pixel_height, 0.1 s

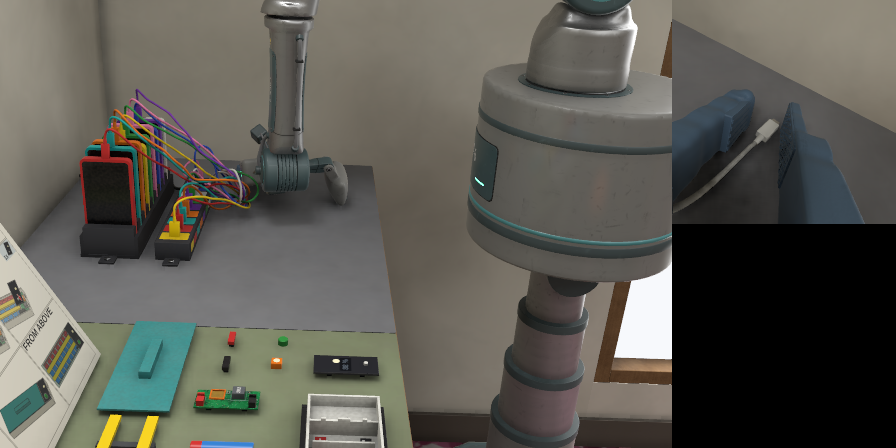R -120 518 1428, -21 34 92, 97 -6 24, 28. Base. Camera 539, 2 40 91, 100 -4 0

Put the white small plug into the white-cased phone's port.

R264171017500500500499 B500500500
